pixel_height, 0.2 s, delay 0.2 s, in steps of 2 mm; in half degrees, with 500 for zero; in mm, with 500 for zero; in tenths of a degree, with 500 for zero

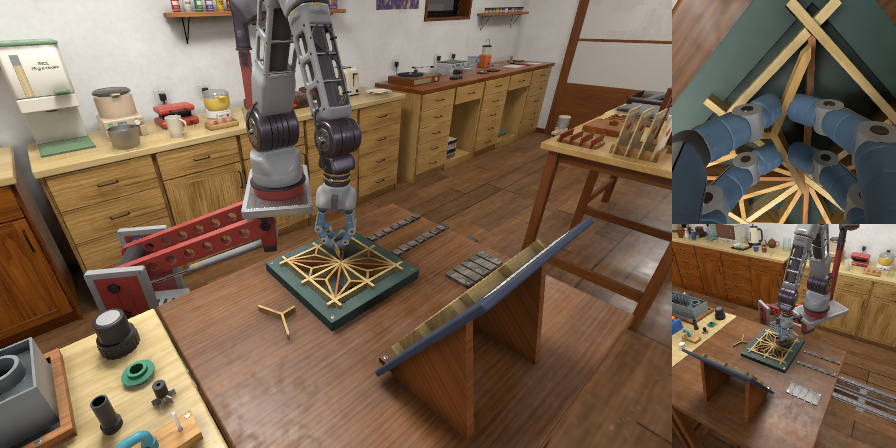R -13 477 745, -4 100 -2, 99 4 -10, 1, tips 19 -8 146, 18 9 146, -18 9 146, -18 -8 146. Base. Camera 1335, -1 50 86, 100 2 0

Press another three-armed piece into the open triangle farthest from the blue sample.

R334240427499500500499t500513494i500481491m500482491r500518491 B500500500
